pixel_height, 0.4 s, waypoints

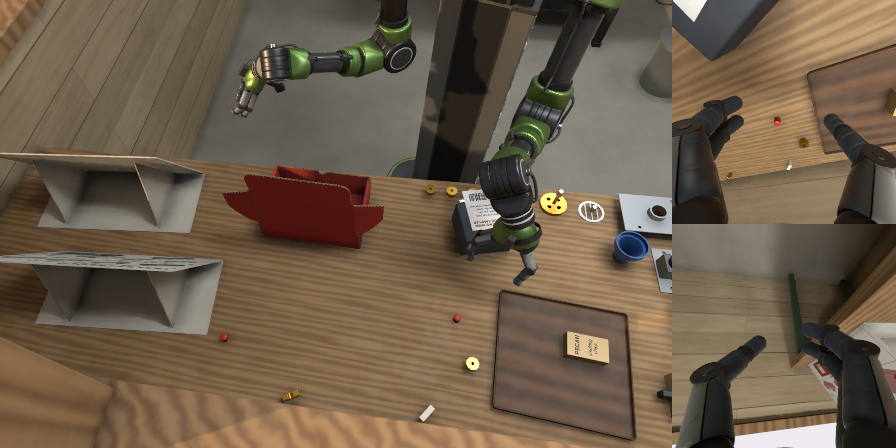R -321 974 979, -58 81 -7, 10 -1 -99, 39, tips 0 -29 146, 12 28 147, -12 28 146. L 306 941 440, -14 98 -16, 79 1 -61, 90, tips 0 54 145, 12 -53 147, -12 -53 147. Base. Camera 1057, -4 86 51, 100 4 0

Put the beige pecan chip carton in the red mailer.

R238103083500500500499t500500500i500500500m500500500 L565310111500467499499t500500500i500500500m500501500 B500500500
